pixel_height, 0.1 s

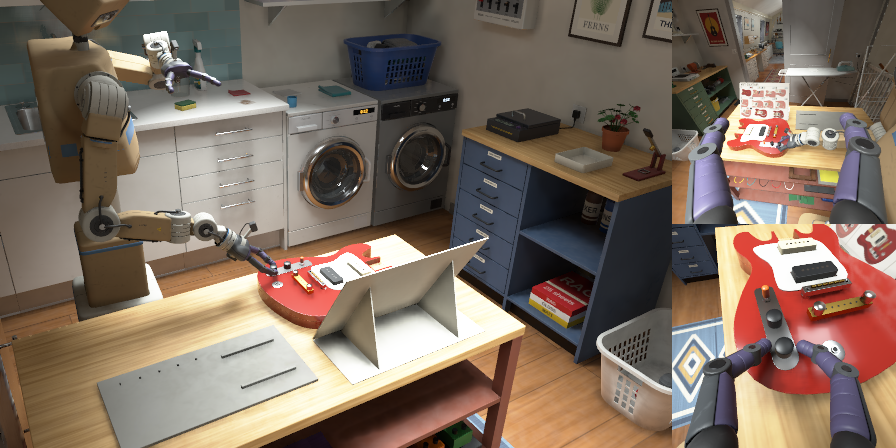R -160 917 1506, 76 63 16, 21 0 -98, 29, tips 0 -23 146, 0 23 147. L -399 454 1741, 61 21 -76, -78 0 -62, 126, tips 0 75 146, 0 -74 147. Base. Camera 979, 1 46 89, 100 -3 0

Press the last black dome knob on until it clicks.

R270261081500500500501t500500500i500500500 L193085524500500500500
